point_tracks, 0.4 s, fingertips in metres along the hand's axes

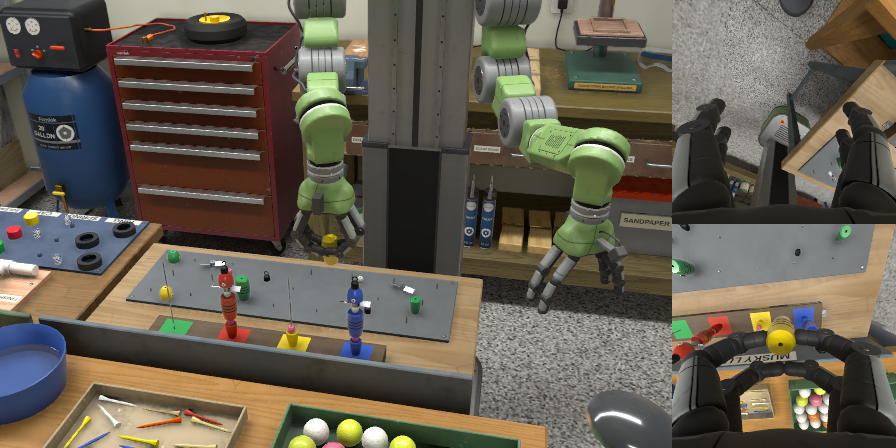R -13 50 1230, 3 87 50, 95 13 -27, 22, tips 18 -21 131, 18 17 131, -18 6 127, -18 -7 127. L 411 116 1203, 3 87 50, -95 18 -26, 126, tips 18 74 147, 18 -74 147, -18 -74 147, -18 74 147. Base. Camera 871, -2 -87 -50
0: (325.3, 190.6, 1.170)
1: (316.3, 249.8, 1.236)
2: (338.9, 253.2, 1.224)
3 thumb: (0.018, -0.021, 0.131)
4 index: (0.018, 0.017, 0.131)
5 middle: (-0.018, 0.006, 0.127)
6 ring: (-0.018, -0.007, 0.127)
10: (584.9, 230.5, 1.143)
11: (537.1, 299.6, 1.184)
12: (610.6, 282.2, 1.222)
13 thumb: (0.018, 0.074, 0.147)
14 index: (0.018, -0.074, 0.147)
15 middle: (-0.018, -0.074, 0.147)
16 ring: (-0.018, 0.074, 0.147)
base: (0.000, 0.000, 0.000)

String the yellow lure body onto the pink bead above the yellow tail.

0: (283.3, 196.1, 1.144)
1: (279.9, 256.8, 1.208)
2: (294.8, 259.2, 1.200)
3 thumb: (0.018, -0.014, 0.128)
4 index: (0.018, 0.005, 0.126)
5 middle: (-0.018, 0.004, 0.126)
6 ring: (-0.018, -0.005, 0.126)
10: (584.6, 230.7, 1.143)
11: (536.9, 299.8, 1.184)
12: (610.4, 282.3, 1.221)
